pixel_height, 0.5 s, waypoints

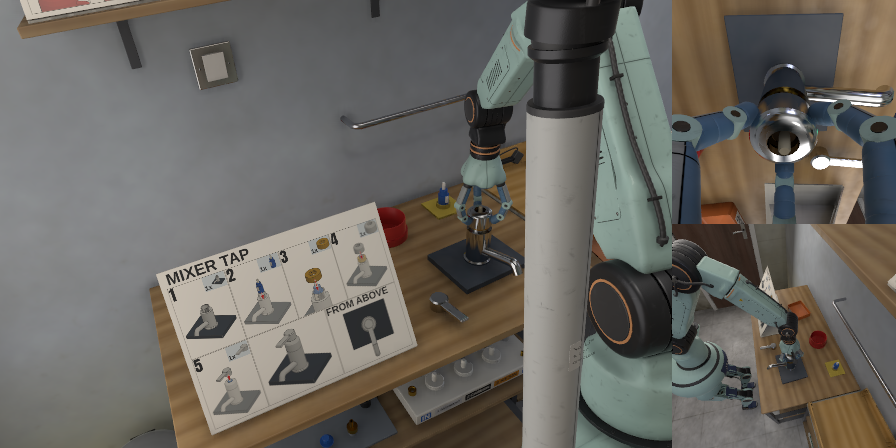R 256 635 925, 0 100 0, -8 0 -100, 48, tips 0 -32 146, 27 16 146, -28 17 146. Base. Camera 777, -6 56 83, 99 11 0

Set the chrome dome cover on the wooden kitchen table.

R485190203500560500486t500520491i473485486m526484486 B500500500
